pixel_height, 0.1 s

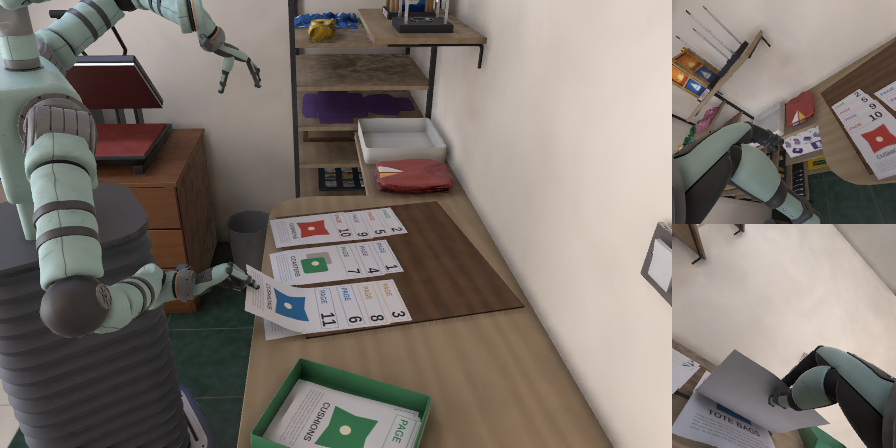R -169 648 880, 82 55 12, 57 -81 -16, 0, tips 12 34 106, 14 45 106, 6 37 62. L -241 357 1330, 0 100 0, -84 0 -54, 81, tips 13 10 103, 18 -89 104, 3 -90 105. Base. Camera 722, 0 49 87, 100 0 0

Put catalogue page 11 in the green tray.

R261269117501500492500t501506498i501494498m500500499 L239086365 B500500500
